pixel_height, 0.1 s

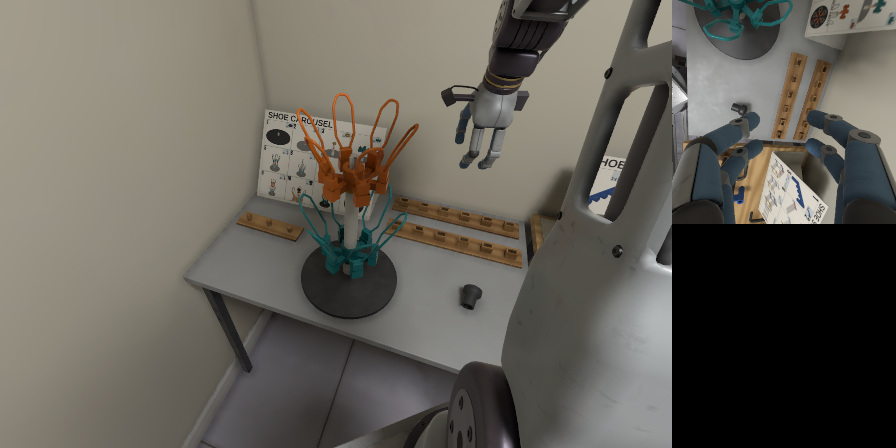R 280 348 579, 4 97 23, 8 -23 97, 52, tips 18 -34 147, 18 34 147, -18 34 147, -18 -34 147. Base. Head -19 44. Camera 698, 0 69 72, 100 0 0

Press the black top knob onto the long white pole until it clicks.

R473163319485487502501t500500501i500500500m500501500r500500500 B500500500
